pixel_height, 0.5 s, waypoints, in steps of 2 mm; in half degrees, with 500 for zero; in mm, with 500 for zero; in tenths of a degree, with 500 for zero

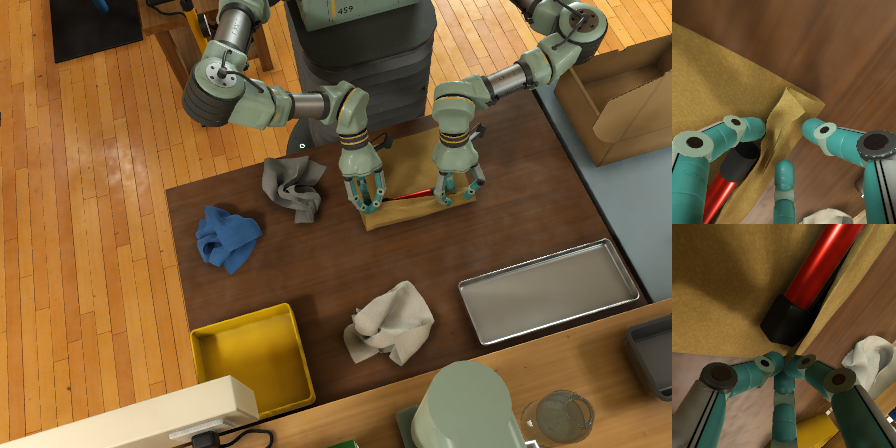R -9 1114 553, 16 82 -55, 22 -57 -79, 0, tips 0 -8 147, 3 5 148, -6 4 149. L 185 1126 584, 9 94 -34, 96 -17 -21, 38, tips 0 26 147, 23 -13 147, -25 -14 147. Base. Camera 1953, -7 91 42, 100 7 0

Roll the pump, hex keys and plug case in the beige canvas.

R368204420500500500532t500524484i472481474m532482472 L454190413481500494466t500483495i481511493m519510493 B501500501
